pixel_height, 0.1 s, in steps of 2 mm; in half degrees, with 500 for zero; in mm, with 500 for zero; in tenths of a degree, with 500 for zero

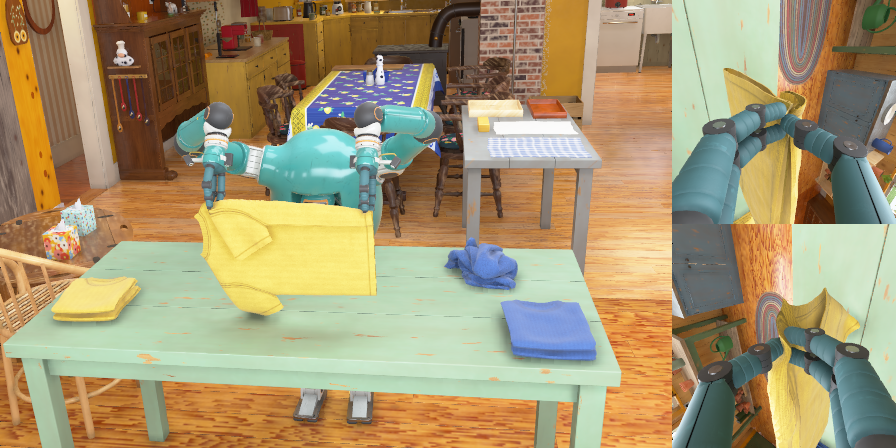R -338 561 1659, -9 83 -55, 12 55 82, 0, tips 0 -7 143, 12 8 144, -12 8 145. L 46 568 1602, -8 84 -54, -13 -54 -83, 0, tips 0 5 142, 12 -6 145, -12 -5 144. Base. Camera 1661, -2 35 94, 100 4 0

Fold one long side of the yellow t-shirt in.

R208196562493500501500t500516492i500487494m500487494 L365200558494500500500t500484491i500513494m500513494 B500500500
